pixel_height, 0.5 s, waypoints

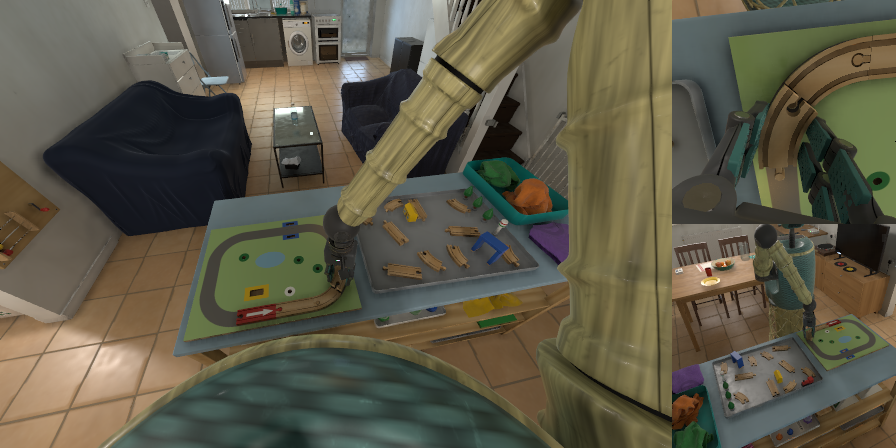R 12 604 350, -1 100 1, -98 -1 20, 43. Base. Camera 662, 0 73 68, 100 0 0

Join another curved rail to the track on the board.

R339274046500501500490 B500500500
